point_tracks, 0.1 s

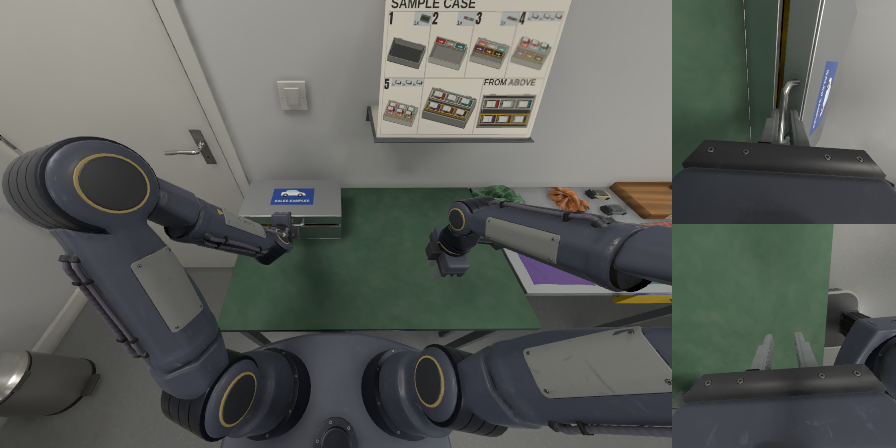R 262 122 600, 0 62 79, 0 79 -62, 30. L -153 3 736, 0 -21 98, -1 -98 -21, 14. Base. Head 0 52. Camera 706, 0 -61 -79
0: (451.0, 244.2, 0.506)
1: (430.3, 260.1, 0.616)
2: (435.4, 277.2, 0.585)
10: (279.7, 233.4, 0.619)
11: (288.1, 218.8, 0.733)
12: (288.6, 228.9, 0.740)
base: (0.000, 0.000, 0.000)
head: (0.001, 0.909)

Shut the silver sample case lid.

0: (451.1, 244.3, 0.505)
1: (430.4, 260.2, 0.615)
2: (435.4, 277.3, 0.585)
10: (279.6, 234.2, 0.621)
11: (288.0, 219.6, 0.734)
12: (288.5, 229.6, 0.741)
